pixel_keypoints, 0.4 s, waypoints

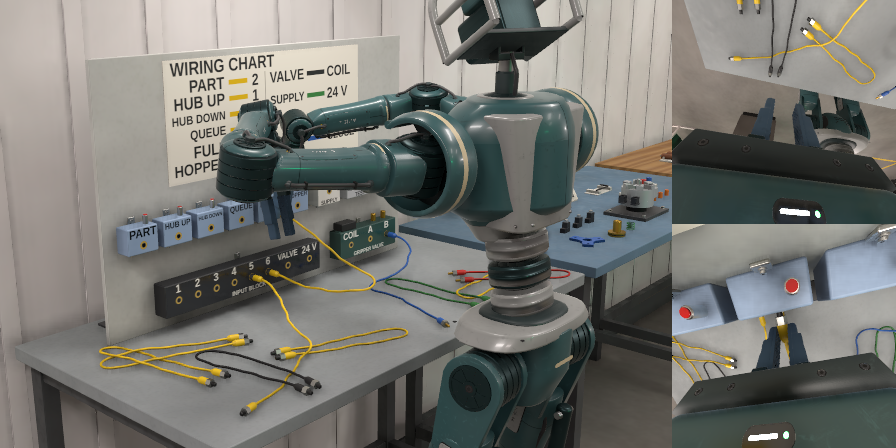R -127 -28 2066, -20 88 42, 67 -19 71, 13. L -99 13 1670, 20 98 8, 68 -19 70, 27. Base. Camera 723, -1 -97 -26

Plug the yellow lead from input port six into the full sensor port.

R451408502438481504445478500 L432413500454505500436513500 B500500500
